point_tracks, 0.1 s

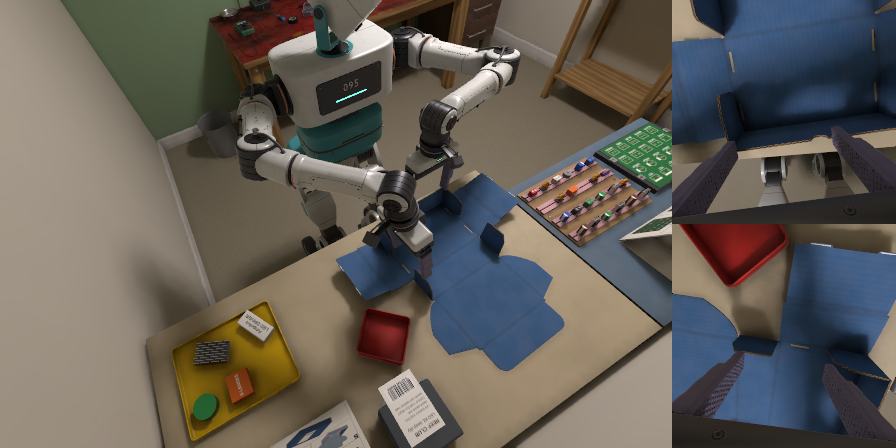R 183 81 820, 28 54 79, -51 -62 60, 100. L 252 -81 944, 11 59 80, -85 48 -24, 120. Base. Camera 824, -10 -59 -80
0: (404.6, 230.4, 0.725)
1: (427.0, 273.9, 0.784)
2: (395.2, 240.3, 0.857)
10: (430.0, 162.7, 0.848)
11: (405.0, 205.8, 0.928)
12: (444.2, 182.9, 0.961)
base: (0.000, 0.000, 0.000)

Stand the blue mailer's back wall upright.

0: (413.7, 244.9, 0.719)
1: (437.1, 288.4, 0.773)
2: (404.5, 253.8, 0.849)
10: (429.8, 167.7, 0.860)
11: (405.0, 209.5, 0.939)
12: (443.1, 187.4, 0.973)
